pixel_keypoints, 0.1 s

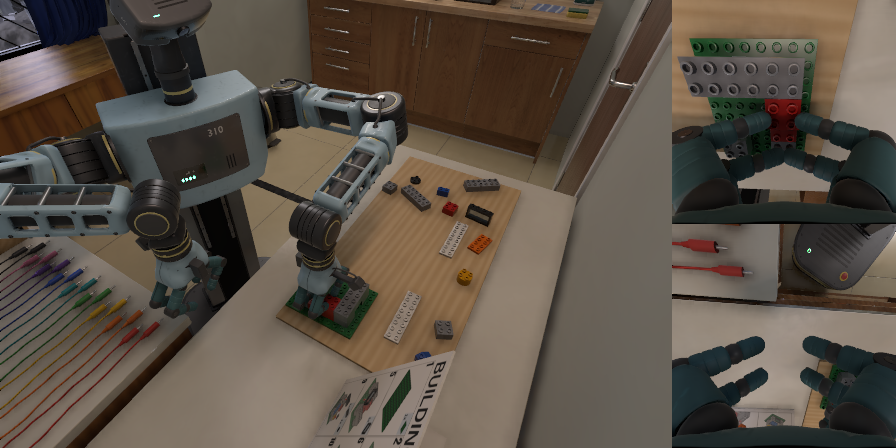R -260 137 692, 2 72 69, 46 -62 63, 32, tips 19 -24 109, 19 24 109, -19 24 109, -19 -24 109. L -28 158 766, 2 71 71, -51 62 -60, 20, tips 19 17 109, 19 -19 110, -19 -6 105, -19 7 104. Base. Camera 1451, -2 -72 -69

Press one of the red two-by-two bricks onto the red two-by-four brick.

R341544501350625498372591503t500500500i500500500m500500500r500500500 L482559502482619507488606496t500496498i500507496m500501499r500499499 B500500500
